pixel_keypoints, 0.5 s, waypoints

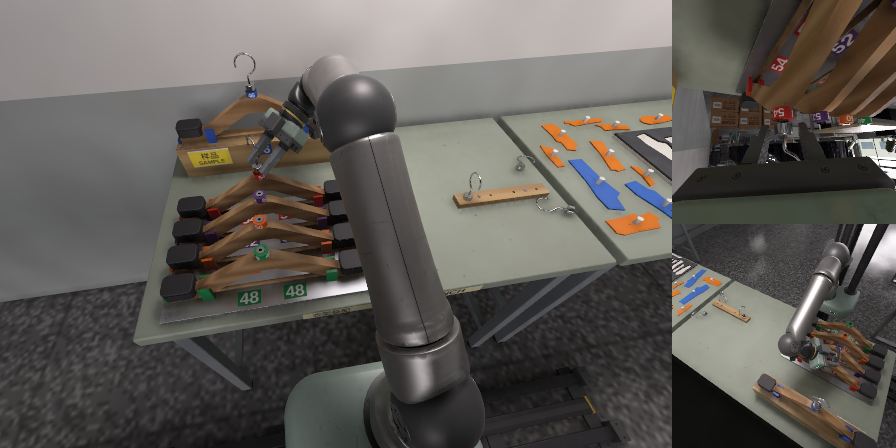R -179 -140 694, -61 78 9, 68 59 -44, 40. Base. Camera 627, 0 -62 -79

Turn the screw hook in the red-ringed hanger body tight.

R458335493420390494435408494 B500500500
